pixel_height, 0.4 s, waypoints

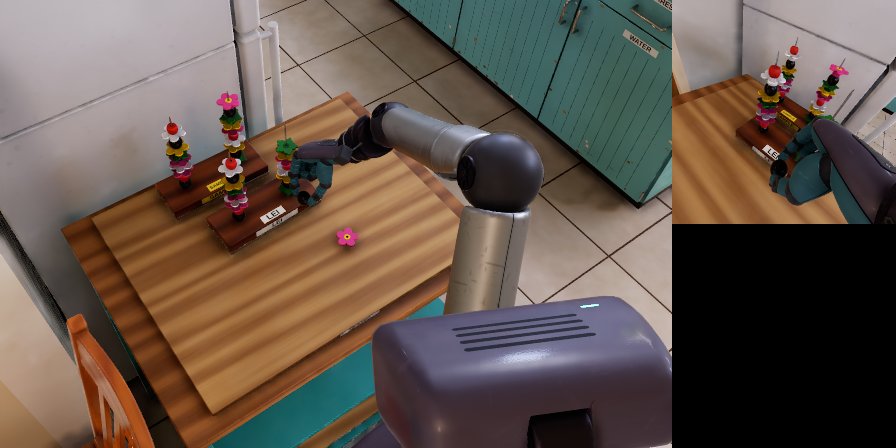R -37 1006 800, -24 93 -29, -82 -4 57, 11, tips 15 28 124, 15 62 126, 7 45 63, -10 42 57, -22 41 51. Base. Camera 1141, 2 81 59, 100 -2 0

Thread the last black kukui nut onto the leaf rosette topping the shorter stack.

R293140239500501500489t500509498i501491498m500500500r500501499l501500500 B500499500
